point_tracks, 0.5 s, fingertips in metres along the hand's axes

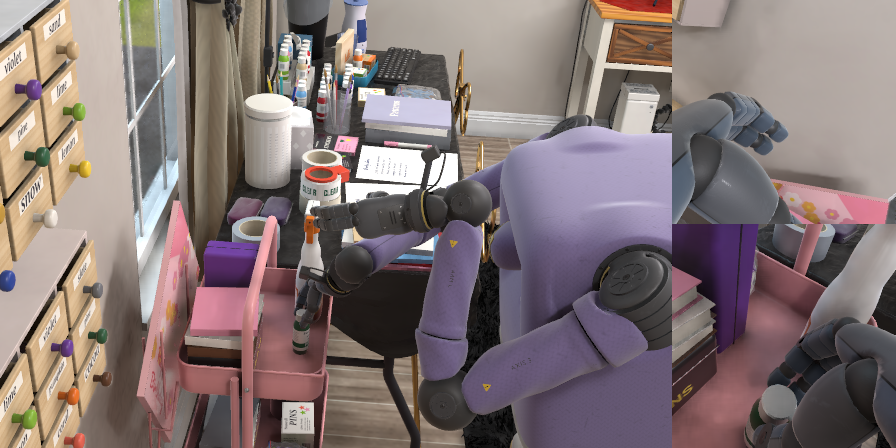R -65 186 1770, -41 86 29, -11 -37 92, 26, tips 17 19 105, 26 60 106, 7 60 106. L 16 -27 1381, -52 -7 85, 82 -31 47, 83, tips 17 11 104, 26 -92 107, 7 -92 107. Camera 1817, 5 -87 -50
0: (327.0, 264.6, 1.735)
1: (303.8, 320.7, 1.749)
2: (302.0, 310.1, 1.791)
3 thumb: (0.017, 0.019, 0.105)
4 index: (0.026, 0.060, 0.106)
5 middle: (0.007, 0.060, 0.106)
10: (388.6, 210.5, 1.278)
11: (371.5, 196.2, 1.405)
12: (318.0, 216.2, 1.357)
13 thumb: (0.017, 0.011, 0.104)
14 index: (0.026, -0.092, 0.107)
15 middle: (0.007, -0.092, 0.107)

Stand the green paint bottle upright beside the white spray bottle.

0: (326.9, 264.9, 1.735)
1: (304.1, 323.2, 1.740)
2: (301.5, 308.1, 1.801)
3 thumb: (0.017, 0.007, 0.105)
4 index: (0.026, 0.073, 0.107)
5 middle: (0.007, 0.073, 0.107)
10: (388.8, 210.6, 1.278)
11: (371.7, 196.2, 1.405)
12: (318.2, 216.1, 1.356)
